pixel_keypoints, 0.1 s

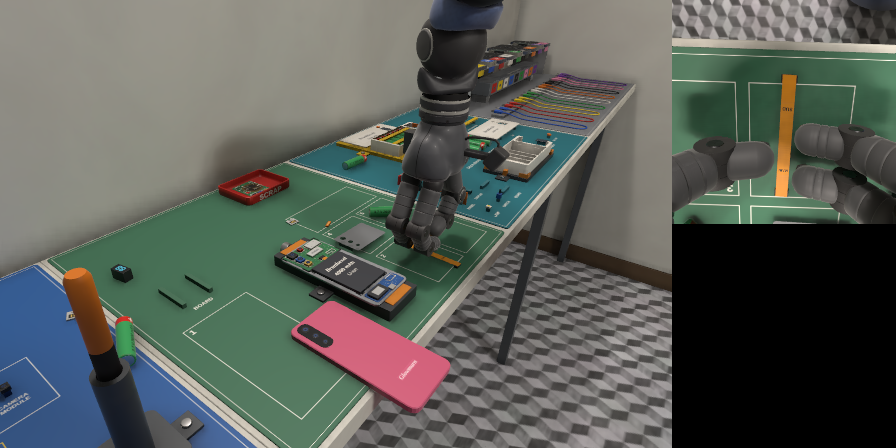R 133 23 627, 0 87 49, -64 38 -67, 12, tips 0 -18 158, 15 16 160, -15 17 160. Base. Camera 349, 1 -87 -49

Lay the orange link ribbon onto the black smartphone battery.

R599419510596526512584541507t500500500i500500500m500500500 B500500500
